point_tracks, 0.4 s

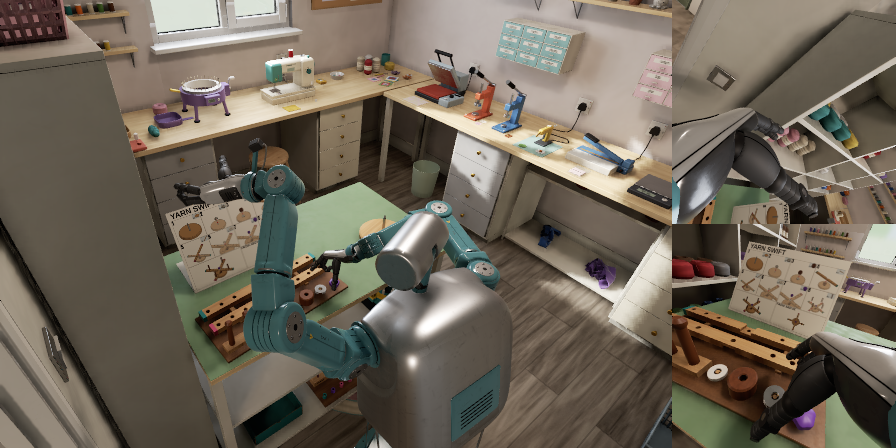R -45 187 1455, -42 87 27, -65 -49 58, 72, tips 15 -12 123, 16 106 124, 6 44 75. L -304 -112 943, -59 -45 67, 76 -60 27, 96, tips 15 12 123, 21 -106 124, 4 -106 125. Base. Camera 1120, 3 -80 -60
0: (336.3, 247.3, 1.423)
1: (330.5, 284.2, 1.429)
2: (313.9, 269.4, 1.482)
3: (0.015, -0.012, 0.123)
4: (0.016, 0.106, 0.124)
5: (0.006, 0.044, 0.075)
10: (222.5, 194.6, 0.862)
11: (222.0, 159.1, 0.958)
12: (178.8, 188.0, 0.927)
13: (0.015, 0.012, 0.123)
14: (0.021, -0.106, 0.124)
15: (0.004, -0.106, 0.125)
base: (0.000, 0.000, 0.000)

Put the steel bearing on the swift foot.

0: (337.6, 246.7, 1.442)
1: (333.2, 283.0, 1.451)
2: (317.0, 268.6, 1.506)
5: (0.006, 0.043, 0.075)
10: (222.6, 194.5, 0.862)
11: (222.0, 159.0, 0.958)
12: (178.9, 188.0, 0.927)
